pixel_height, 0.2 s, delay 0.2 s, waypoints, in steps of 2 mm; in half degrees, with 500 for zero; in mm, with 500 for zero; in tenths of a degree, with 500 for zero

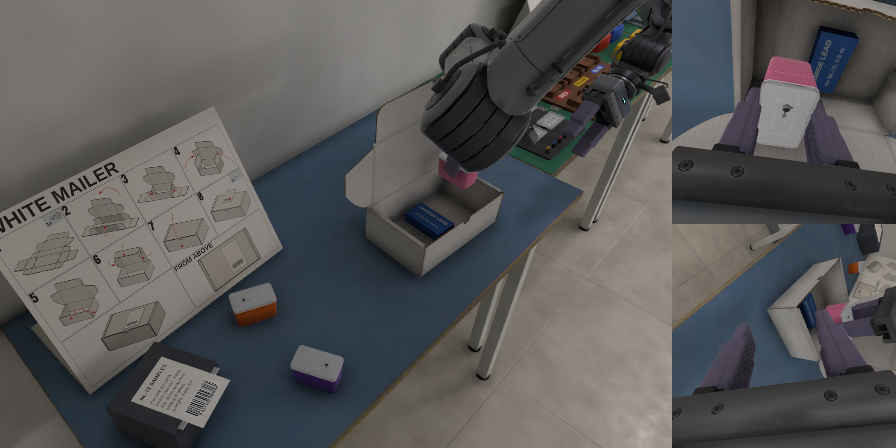R 467 592 875, -63 59 -51, -57 -79 -22, 60. L 241 625 844, -15 97 17, -74 0 -67, 42. Base. Camera 1563, 0 68 73, 100 0 0

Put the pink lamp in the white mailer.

R575139485 L456174454500500500496 B500500500
